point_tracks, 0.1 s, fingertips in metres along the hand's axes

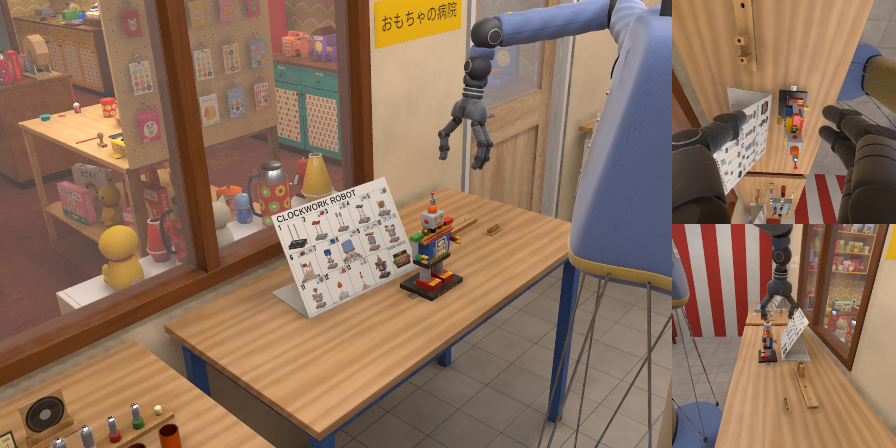R 369 -196 1945, -14 96 26, 70 28 -66, 99, tips 0 -61 177, 15 60 178, -15 61 179. Base. Camera 1000, -5 -91 -42
0: (467.4, 116.4, 1.914)
1: (443.5, 152.8, 1.984)
2: (476.7, 161.2, 1.906)
3 thumb: (0.000, -0.061, 0.177)
4 index: (0.015, 0.060, 0.178)
5 middle: (-0.015, 0.061, 0.179)
base: (0.000, 0.000, 0.000)

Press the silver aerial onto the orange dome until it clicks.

0: (467.1, 116.4, 1.914)
1: (443.2, 152.7, 1.984)
2: (476.5, 161.2, 1.906)
